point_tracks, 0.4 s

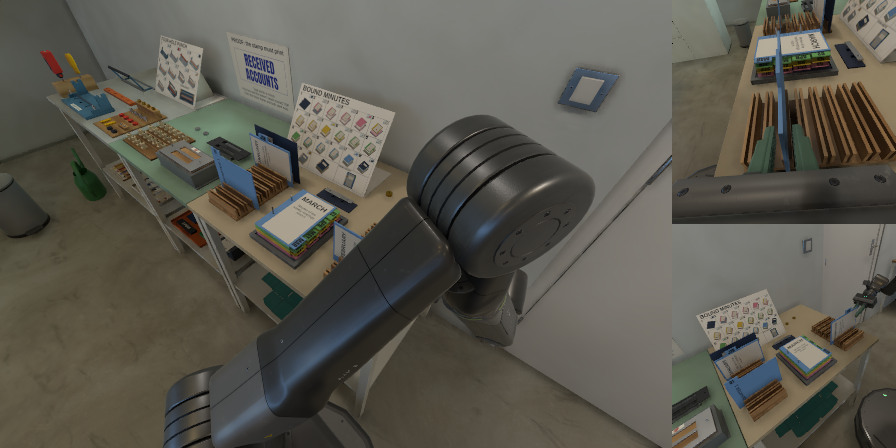R 143 107 688, -69 -3 73, 63 -53 57, 18. Base. Head -44 45. Camera 1462, 0 -71 -71
0: (444.9, 276.9, 0.600)
1: (391.7, 273.8, 0.677)
2: (400.0, 263.8, 0.699)
base: (0.000, 0.000, 0.000)
head: (-0.773, 0.787)

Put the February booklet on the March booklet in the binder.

0: (442.0, 276.3, 0.604)
1: (391.3, 271.3, 0.685)
2: (396.2, 265.4, 0.698)
